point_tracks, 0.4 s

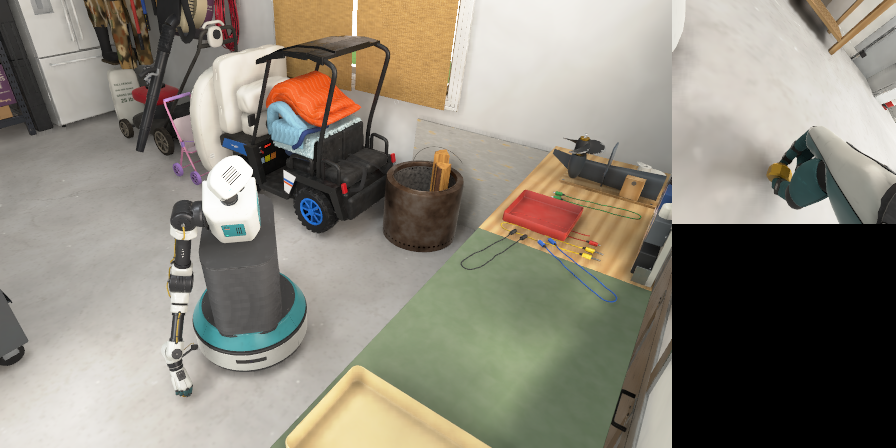R -677 761 2024, -17 82 55, 65 51 -57, 4, tips 15 32 124, 16 58 125, 7 44 64, -10 41 57, -21 41 52. Base. Camera 1784, 0 -83 -55
0: (184.4, 375.1, 1.958)
1: (183.7, 389.9, 2.031)
2: (186.2, 393.8, 2.017)
3: (0.015, 0.032, 0.124)
4: (0.016, 0.058, 0.125)
5: (0.007, 0.044, 0.064)
6: (-0.010, 0.041, 0.057)
7: (-0.021, 0.041, 0.052)
base: (0.000, 0.000, 0.000)

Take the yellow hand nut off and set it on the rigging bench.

0: (180.2, 369.0, 1.927)
1: (181.7, 384.6, 2.001)
2: (183.7, 387.7, 1.989)
3: (0.016, 0.044, 0.120)
4: (0.018, 0.047, 0.121)
5: (0.007, 0.044, 0.063)
